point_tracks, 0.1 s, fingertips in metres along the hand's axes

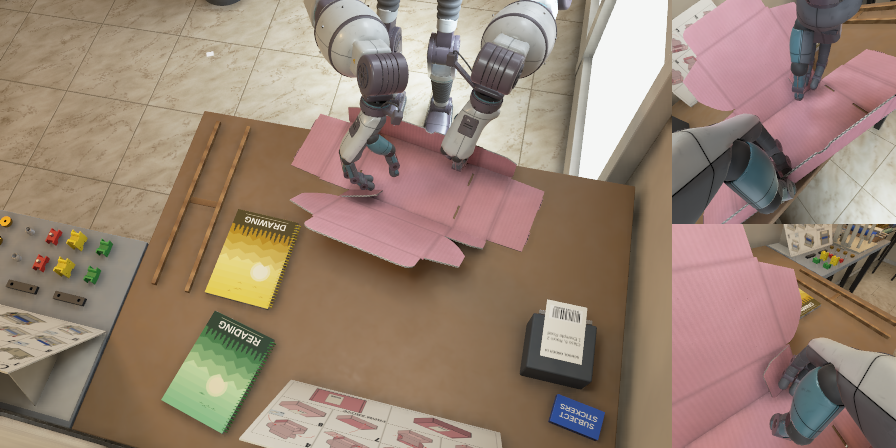R 99 -108 1414, 48 58 66, -87 38 30, 40, tips 22 28 153, 30 88 155, 6 88 155. L 280 -164 1431, 18 20 96, 48 -87 10, 0, tips 23 -40 152, 31 -59 152, 6 -59 151. Base. Camera 2087, -8 -43 -90
0: (354.3, 139.1, 1.335)
1: (391.1, 169.3, 1.405)
2: (367.2, 180.1, 1.423)
3 thumb: (0.022, 0.028, 0.153)
4 index: (0.030, 0.088, 0.155)
5 middle: (0.006, 0.088, 0.155)
10: (459.0, 132.6, 1.316)
11: (460.6, 146.8, 1.432)
12: (456.5, 154.5, 1.430)
13 thumb: (0.023, -0.040, 0.152)
14 index: (0.031, -0.059, 0.152)
15 middle: (0.006, -0.059, 0.151)
base: (0.000, 0.000, 0.000)

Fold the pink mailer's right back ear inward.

0: (354.9, 135.0, 1.328)
1: (391.7, 165.8, 1.398)
2: (367.5, 176.6, 1.416)
10: (458.1, 135.0, 1.327)
11: (460.0, 148.5, 1.443)
12: (456.0, 156.1, 1.441)
13 thumb: (0.024, -0.064, 0.144)
14 index: (0.029, -0.048, 0.147)
15 middle: (0.006, -0.059, 0.150)
